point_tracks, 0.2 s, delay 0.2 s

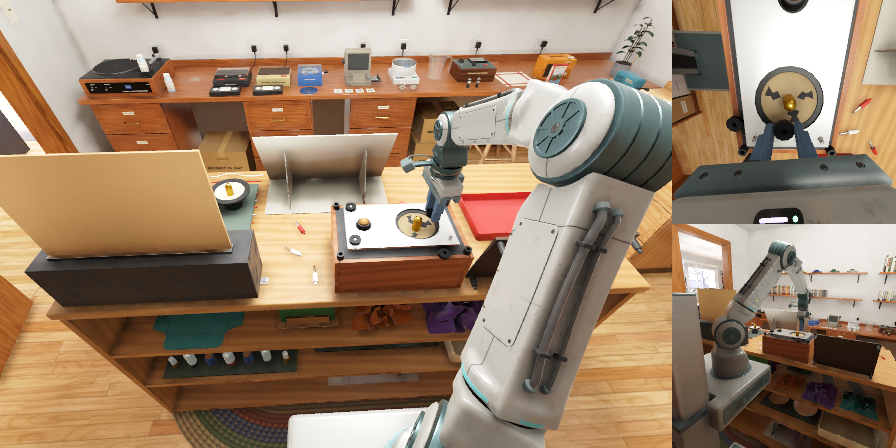R 240 -30 799, 0 71 71, -16 -70 70, 28. Base. Head -3 45. Camera 736, 0 -71 -70
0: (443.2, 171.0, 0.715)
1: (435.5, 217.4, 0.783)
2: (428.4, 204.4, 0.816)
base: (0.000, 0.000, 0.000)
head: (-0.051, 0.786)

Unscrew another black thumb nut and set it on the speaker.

0: (436.7, 185.4, 0.680)
1: (422.9, 227.6, 0.759)
2: (427.8, 223.3, 0.770)
